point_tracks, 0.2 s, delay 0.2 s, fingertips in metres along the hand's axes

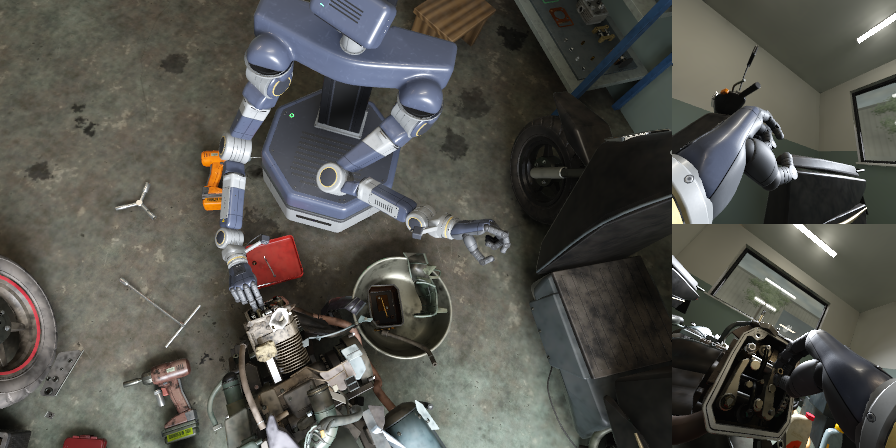R -228 242 1284, 34 93 14, 19 8 -98, 4, tips 16 37 124, 24 56 125, 6 55 125, -10 41 57, -21 41 52. L 399 82 1060, 57 77 -28, -50 59 63, 12, tips 18 -28 106, 17 -66 108, 6 -43 74, -10 -40 66, -22 -39 60. Base. Camera 1641, 11 -37 -92
0: (242.6, 267.9, 1.268)
1: (257.4, 304.4, 1.296)
2: (257.5, 306.5, 1.273)
3 thumb: (0.016, 0.037, 0.124)
4 index: (0.024, 0.056, 0.125)
5 middle: (0.006, 0.055, 0.125)
6 ring: (-0.010, 0.041, 0.057)
7 little: (-0.021, 0.041, 0.052)
10: (467.2, 218.7, 1.093)
11: (494.8, 260.5, 1.070)
12: (504.6, 253.2, 1.050)
13 thumb: (0.018, -0.028, 0.106)
14 index: (0.017, -0.066, 0.108)
15 middle: (0.006, -0.043, 0.074)
16 ring: (-0.010, -0.040, 0.066)
17 little: (-0.022, -0.039, 0.060)
base: (0.000, 0.000, 0.000)

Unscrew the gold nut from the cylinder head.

0: (242.2, 268.3, 1.267)
1: (254.8, 306.2, 1.289)
2: (259.6, 305.5, 1.278)
3 thumb: (0.016, 0.054, 0.118)
4 index: (0.021, 0.045, 0.121)
5 middle: (0.006, 0.052, 0.123)
6 ring: (-0.010, 0.042, 0.056)
10: (467.3, 218.7, 1.093)
11: (494.8, 260.5, 1.070)
12: (504.8, 253.1, 1.050)
13 thumb: (0.018, -0.027, 0.106)
14 index: (0.017, -0.067, 0.108)
15 middle: (0.006, -0.044, 0.073)
